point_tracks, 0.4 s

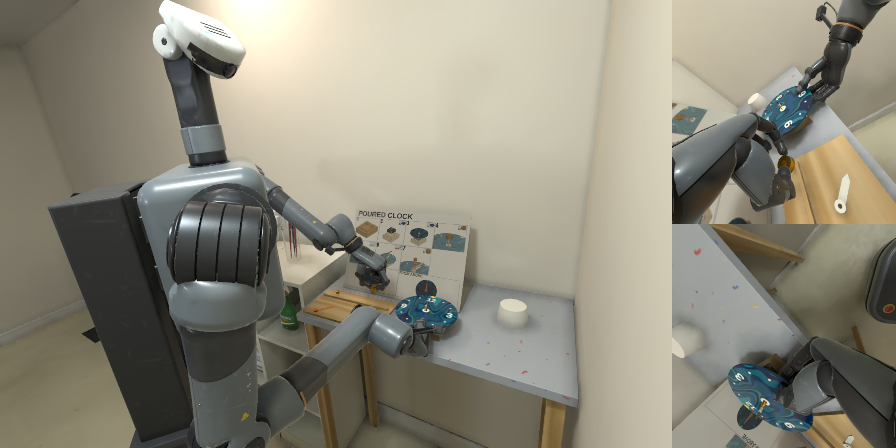R 233 269 855, 42 -33 85, 20 94 27, 0, tips 17 39 123, 24 54 124, 6 53 124, -13 51 120. L 120 201 1003, 12 95 29, -90 -2 44, 6, tips 17 -31 107, 25 -62 109, 6 -45 65, -13 -42 58. Base. Camera 592, -11 -95 -30
0: (412.9, 354.2, 0.754)
1: (421.9, 320.6, 0.853)
2: (422.9, 327.0, 0.858)
3: (0.017, 0.039, 0.123)
4: (0.024, 0.054, 0.124)
5: (0.006, 0.053, 0.124)
6: (-0.013, 0.051, 0.120)
10: (369.9, 252.0, 0.967)
11: (369.5, 286.9, 1.008)
12: (377.5, 287.8, 0.997)
13: (0.017, -0.031, 0.107)
14: (0.025, -0.062, 0.109)
15: (0.006, -0.045, 0.065)
16: (-0.013, -0.042, 0.058)
base: (0.000, 0.000, 0.000)

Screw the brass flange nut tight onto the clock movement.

0: (411.7, 355.3, 0.756)
1: (421.3, 321.2, 0.854)
2: (422.3, 327.6, 0.859)
3: (0.018, 0.047, 0.121)
4: (0.024, 0.050, 0.123)
5: (0.006, 0.051, 0.123)
6: (-0.013, 0.050, 0.119)
10: (369.9, 251.9, 0.967)
11: (370.4, 287.0, 1.007)
12: (376.5, 287.7, 0.998)
13: (0.018, -0.034, 0.106)
14: (0.025, -0.060, 0.108)
16: (-0.013, -0.043, 0.058)
